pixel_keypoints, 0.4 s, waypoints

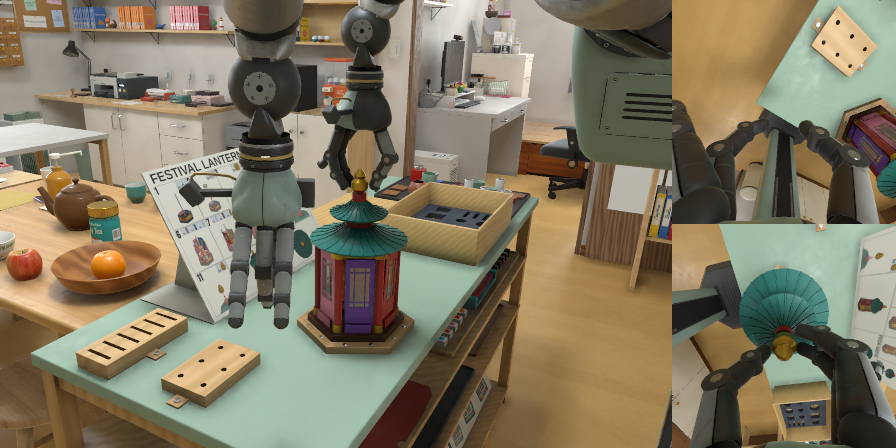R 44 -76 916, -1 94 33, -83 -19 53, 28, tips 0 -24 145, 23 22 147, 0 22 147, -23 99 132. L -80 74 655, -2 95 33, -1 -33 95, 33, tips 0 26 144, 23 -103 129, 0 -24 147, -23 -103 129. Base. Camera 1310, 1 -94 -33

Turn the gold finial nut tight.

R527323501532432507518429495t500507500i500493500m500499500r500504497 L431446500435575503430607497t500500500i500500500m500499499r500501500 B500500500
